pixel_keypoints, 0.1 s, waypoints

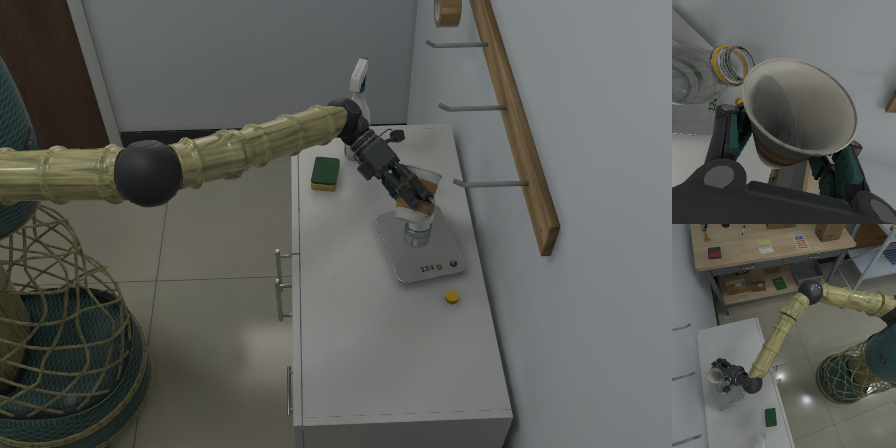R 167 -55 1638, 66 75 -1, 6 -6 -100, 73. Camera 2291, 0 -66 -75

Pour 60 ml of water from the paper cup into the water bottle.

R539395500573463495580452499
